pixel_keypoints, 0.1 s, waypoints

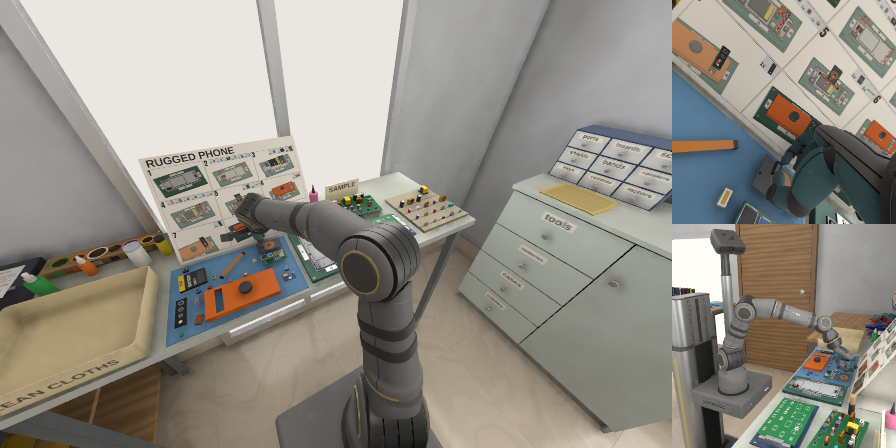R -226 57 682, 0 78 63, -35 -59 73, 5, tips 14 26 90, 15 50 91, 5 37 57. Base. Camera 1351, 0 -78 -63

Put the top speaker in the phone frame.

R429471514438520518436516505t500502499i500499500m500500500 B500500499
